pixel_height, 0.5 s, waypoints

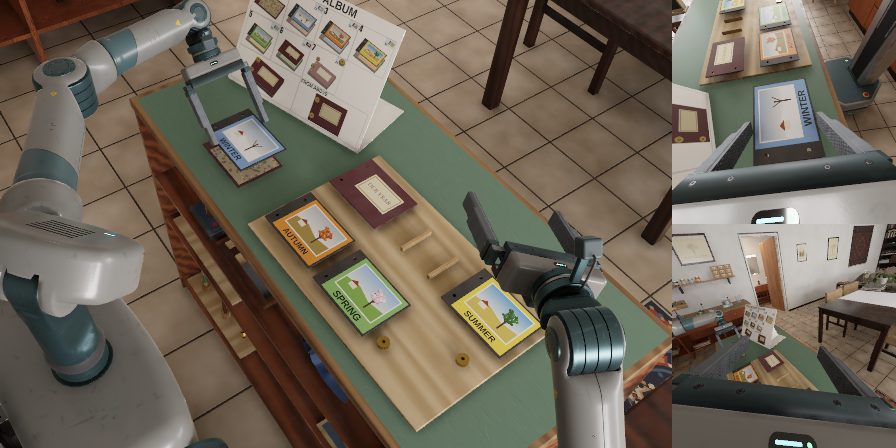R 277 751 620, -9 29 95, 96 28 0, 128. L -190 1084 1127, 39 75 -53, -82 1 -58, 119. Camera 1159, 2 78 62, 100 -3 0

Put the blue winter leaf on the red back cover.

R514212408 L233132052500500501490
